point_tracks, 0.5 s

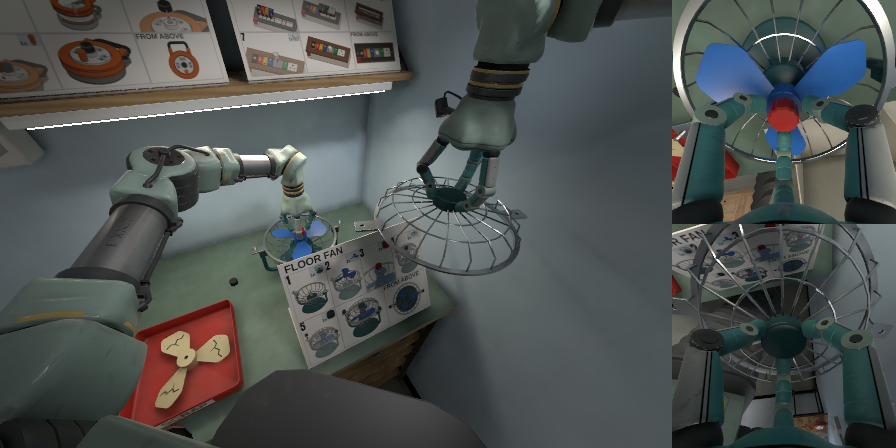R 196 -50 381, 1 76 66, 96 18 -22, 41, tips 0 -28 146, 24 15 145, -25 14 146. L -121 20 745, 0 75 66, 77 -42 48, 43, tips 0 30 146, 26 -15 146, -25 -15 146. Base. Head 13 41. Camera 1542, 0 -75 -66
0: (479.6, 118.6, 0.302)
1: (431.4, 190.8, 0.388)
2: (469.8, 196.2, 0.374)
3: (0.000, -0.028, 0.146)
4: (0.024, 0.015, 0.145)
5: (-0.025, 0.014, 0.146)
10: (294.2, 199.3, 0.666)
11: (306.5, 225.0, 0.760)
12: (290.3, 233.2, 0.730)
13: (0.000, 0.030, 0.146)
14: (0.026, -0.015, 0.146)
15: (-0.025, -0.015, 0.146)
base: (0.000, 0.000, 0.000)
head: (0.223, 0.711)

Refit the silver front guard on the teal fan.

0: (479.7, 118.1, 0.302)
1: (436.1, 191.1, 0.385)
2: (465.0, 195.2, 0.375)
3: (-0.001, 0.000, 0.132)
4: (-0.006, -0.003, 0.125)
5: (0.007, -0.006, 0.125)
10: (294.1, 199.2, 0.667)
11: (295.8, 223.2, 0.767)
12: (301.2, 235.1, 0.723)
14: (0.026, -0.015, 0.147)
head: (0.221, 0.710)
